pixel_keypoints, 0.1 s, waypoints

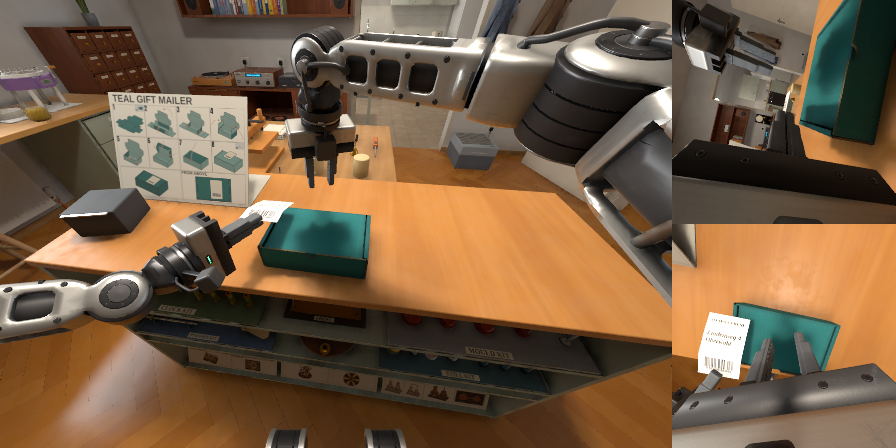R -31 -92 463, -5 62 78, 96 -18 20, 30. L -155 -6 428, 58 -49 65, -1 79 61, 0. Base. Head 0 42. Camera 413, 0 -74 -67

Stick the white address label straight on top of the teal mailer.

R484348502 L403555483458506491456489482 B500500500 E501499
